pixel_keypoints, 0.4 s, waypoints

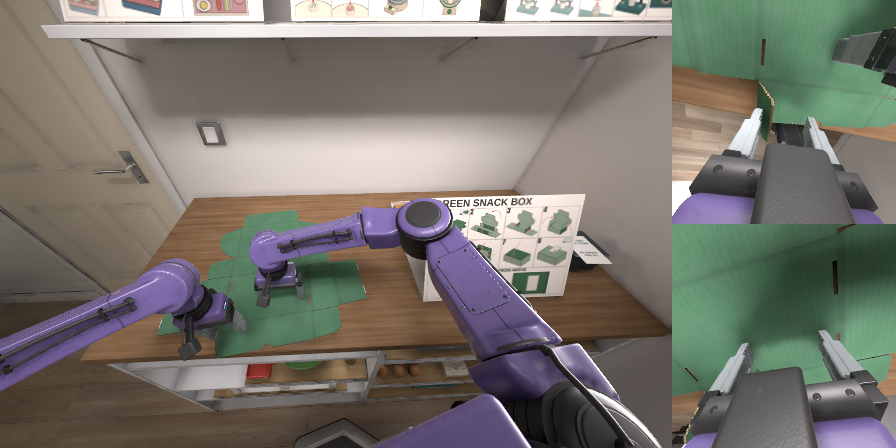R -155 209 655, 0 73 68, 99 -8 8, 94. L -261 254 536, 14 71 69, 98 -22 2, 60. Base. Head -18 43. Camera 613, 0 -73 -68

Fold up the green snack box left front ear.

R439571509427610509468603507 L350635504384666503362672495 B500500500
